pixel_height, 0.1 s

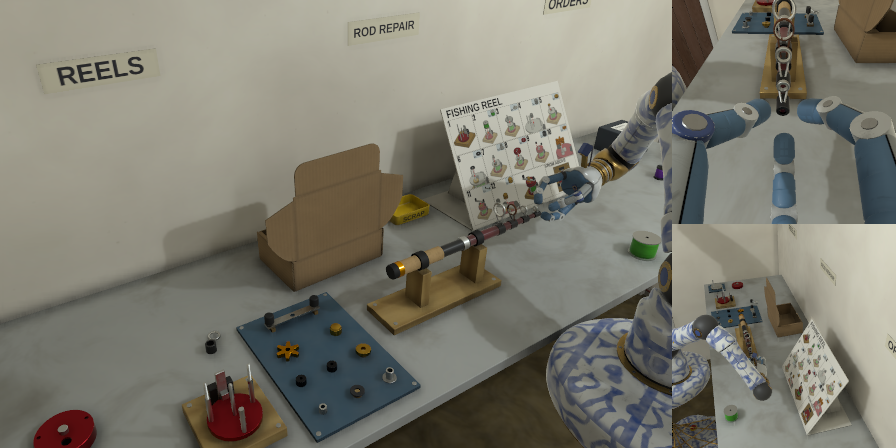R 453 585 1058, -82 23 -52, -37 48 80, 25, tips 0 -20 147, 18 10 147, -18 10 147. Base. Camera 703, -1 51 86, 100 1 0

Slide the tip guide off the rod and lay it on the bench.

R545209110496501504501t500500500i500500500m500500500
